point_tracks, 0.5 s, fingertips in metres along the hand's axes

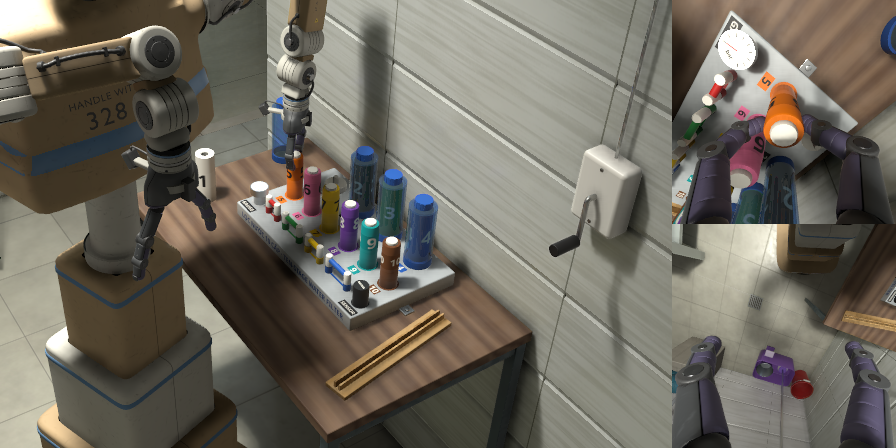R -235 32 1425, -4 79 61, 60 -47 65, 126, tips 0 -74 146, 0 74 147. L -96 -150 2270, -4 79 61, 25 -59 77, 30, tips 0 24 144, 0 -23 145. Base. Camera 1410, 4 -79 -61
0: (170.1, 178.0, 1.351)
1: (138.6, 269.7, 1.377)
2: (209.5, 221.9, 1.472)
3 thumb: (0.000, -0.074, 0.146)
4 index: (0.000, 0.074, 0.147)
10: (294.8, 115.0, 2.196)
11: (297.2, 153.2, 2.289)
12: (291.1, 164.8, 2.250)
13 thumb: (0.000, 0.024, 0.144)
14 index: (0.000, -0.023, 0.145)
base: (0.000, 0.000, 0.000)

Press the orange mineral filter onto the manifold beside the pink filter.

0: (168.8, 179.1, 1.350)
1: (137.3, 270.9, 1.376)
2: (208.3, 222.9, 1.470)
10: (295.0, 115.5, 2.195)
11: (297.6, 153.1, 2.290)
12: (291.0, 165.8, 2.247)
13 thumb: (0.000, 0.028, 0.145)
14 index: (0.000, -0.026, 0.145)
